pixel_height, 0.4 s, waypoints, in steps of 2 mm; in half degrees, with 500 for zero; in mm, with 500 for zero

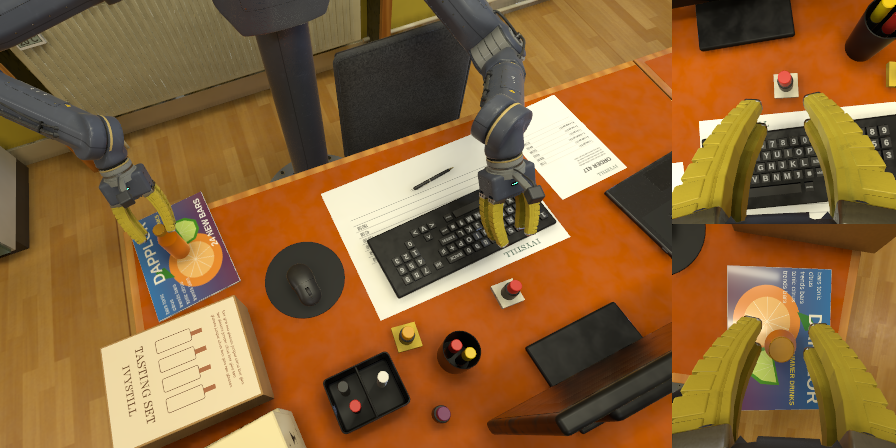R -469 826 410, 20 86 -46, -92 0 -40, 48. L 305 792 362, 22 81 -55, -93 0 -38, 42. Camera 1754, -6 89 45, 100 7 0

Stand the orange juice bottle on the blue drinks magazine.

R140210497500500500499 L511233481500500500499
